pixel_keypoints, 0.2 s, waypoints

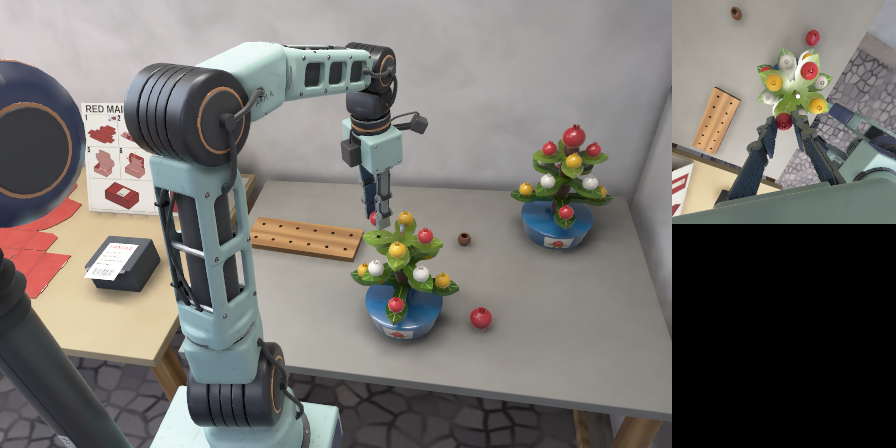R 75 -20 960, 10 75 65, 47 54 -70, 27. Base. Camera 890, -10 -76 -64

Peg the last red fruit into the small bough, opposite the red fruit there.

R536411510534483507545500512 B500500500
